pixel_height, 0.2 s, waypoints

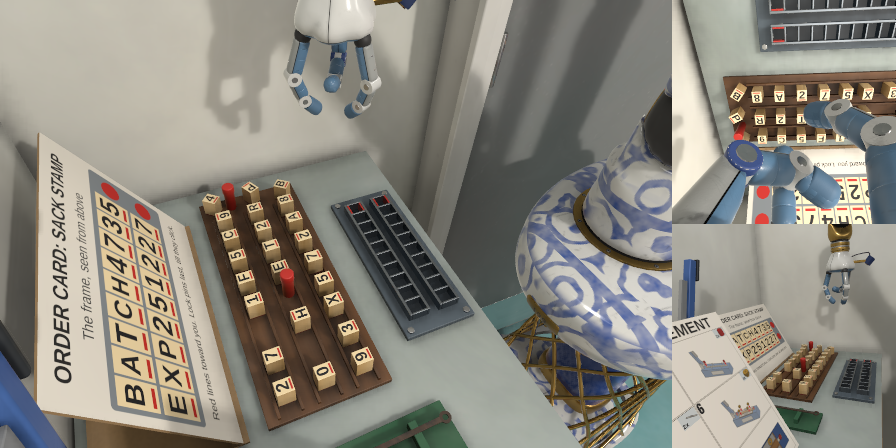R 3 329 521, 1 100 1, -17 1 -99, 36, tips 0 28 104, 22 12 147, -22 12 147. Base. Camera 568, 1 73 68, 100 -1 0

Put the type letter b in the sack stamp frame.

R313111204500504501499t500500496i500500500m500500500 B500500500
